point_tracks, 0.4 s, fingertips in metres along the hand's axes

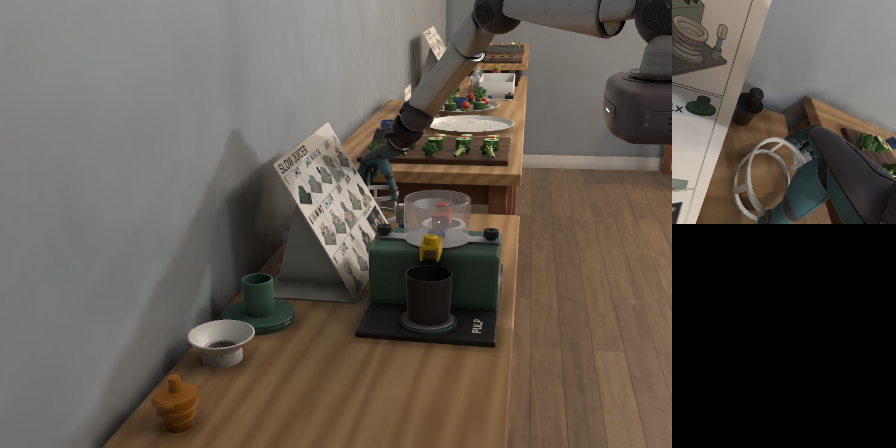R 99 -78 1976, 2 95 32, -71 -22 67, 96, tips 15 -14 122, 21 107 124, 4 104 125, -12 100 122, -28 100 105. Base. Camera 603, -3 -95 -30
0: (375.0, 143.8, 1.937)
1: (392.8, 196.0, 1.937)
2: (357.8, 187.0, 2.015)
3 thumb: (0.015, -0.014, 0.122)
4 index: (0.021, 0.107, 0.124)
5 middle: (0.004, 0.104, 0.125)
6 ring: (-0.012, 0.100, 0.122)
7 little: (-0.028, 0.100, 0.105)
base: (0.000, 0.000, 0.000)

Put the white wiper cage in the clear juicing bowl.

0: (375.8, 100.2, 1.890)
1: (393.1, 153.5, 1.891)
2: (358.8, 146.6, 1.964)
3 thumb: (0.014, -0.002, 0.125)
4 index: (0.021, 0.099, 0.126)
5 middle: (0.004, 0.098, 0.126)
6 ring: (-0.012, 0.100, 0.121)
